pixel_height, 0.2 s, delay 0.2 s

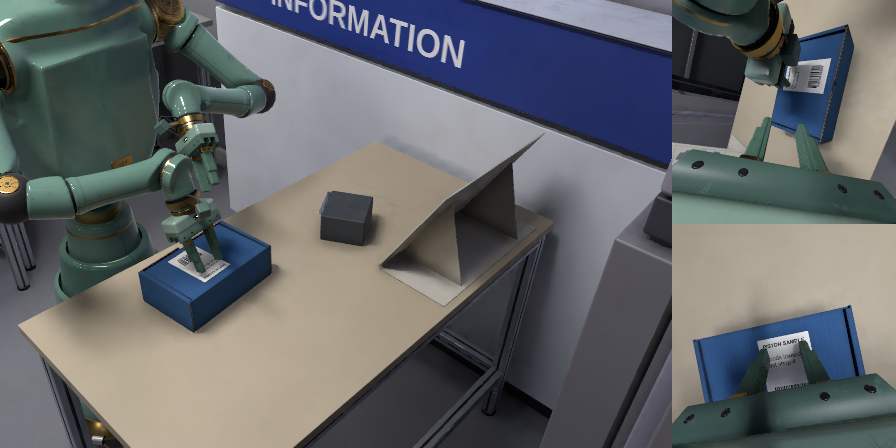R -239 855 1049, 32 93 -20, -58 3 -81, 42. L -254 759 1202, 35 67 -66, -57 71 42, 34. Base. Camera 961, 2 58 81, 100 -3 0

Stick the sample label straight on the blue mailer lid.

R211266091500500500500 L208182202500500500500 B500500500
